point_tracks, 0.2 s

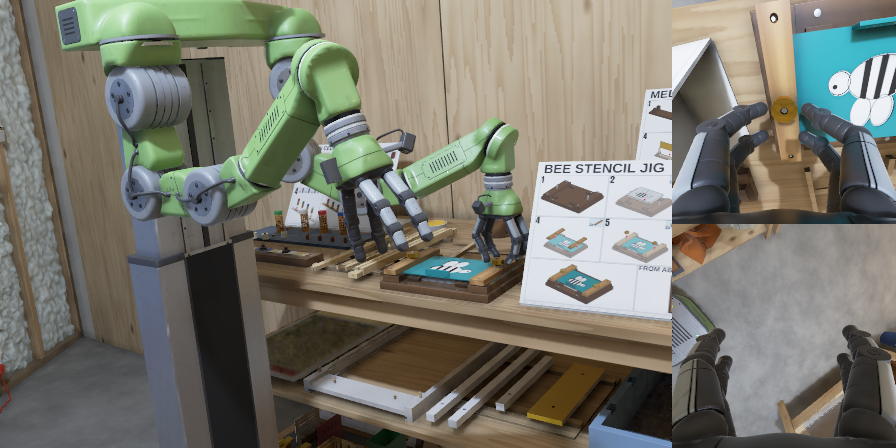R 73 26 899, 35 93 -3, 31 -15 -94, 126, tips 18 -74 147, 18 74 147, -18 74 147, -18 -74 147. L 360 69 1437, 10 98 19, -67 -8 74, 37, tips 19 27 147, 18 -26 147, -18 -26 147, -18 26 146. Base. Camera 461, -10 -97 -20
0: (357.7, 160.0, 0.902)
1: (369.8, 248.3, 0.967)
2: (411.6, 235.4, 0.830)
3: (0.018, -0.074, 0.147)
4: (0.018, 0.074, 0.147)
5: (-0.018, 0.074, 0.147)
6: (-0.018, -0.074, 0.147)
10: (498.3, 200.5, 1.413)
11: (490.0, 253.4, 1.458)
12: (512.5, 256.4, 1.416)
13: (0.019, 0.027, 0.147)
14: (0.018, -0.026, 0.147)
15: (-0.018, -0.026, 0.147)
16: (-0.018, 0.026, 0.146)
base: (0.000, 0.000, 0.000)

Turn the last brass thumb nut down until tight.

0: (357.7, 160.0, 0.902)
1: (369.8, 248.4, 0.967)
2: (411.7, 235.5, 0.830)
10: (494.4, 200.3, 1.418)
11: (484.0, 254.7, 1.451)
12: (511.0, 254.3, 1.432)
